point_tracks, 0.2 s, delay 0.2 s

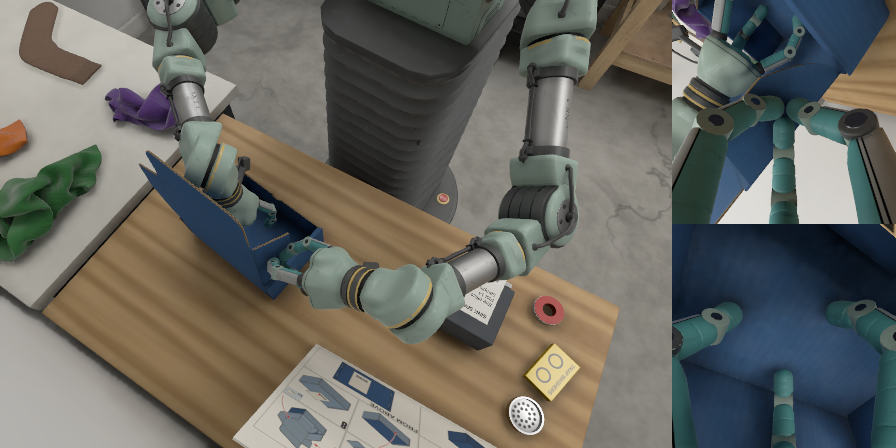R -187 12 786, 2 43 90, 78 55 -28, 71, tips 0 -44 147, 38 21 147, -37 21 147. L -88 63 613, -75 -15 64, 28 82 51, 6, tips 0 11 147, 10 -3 146, -9 -6 146. Base. Camera 731, -1 -43 -90
0: (230.1, 201.3, 0.677)
1: (230.7, 216.9, 0.799)
2: (261.7, 241.2, 0.773)
3: (0.000, -0.044, 0.147)
4: (0.038, 0.021, 0.147)
5: (-0.037, 0.021, 0.147)
10: (336.6, 279.5, 0.536)
11: (284.0, 267.6, 0.620)
12: (278.5, 255.6, 0.606)
13: (0.000, 0.011, 0.147)
14: (0.010, -0.003, 0.146)
15: (-0.009, -0.006, 0.146)
base: (0.000, 0.000, 0.000)

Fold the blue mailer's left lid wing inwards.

0: (233.2, 205.5, 0.695)
1: (231.9, 219.2, 0.817)
2: (264.0, 244.3, 0.791)
4: (0.036, 0.024, 0.149)
5: (-0.042, 0.026, 0.148)
10: (331.5, 274.1, 0.535)
11: (278.9, 266.6, 0.618)
12: (273.3, 251.9, 0.605)
13: (0.000, 0.011, 0.146)
14: (0.013, -0.009, 0.148)
15: (-0.010, -0.006, 0.147)
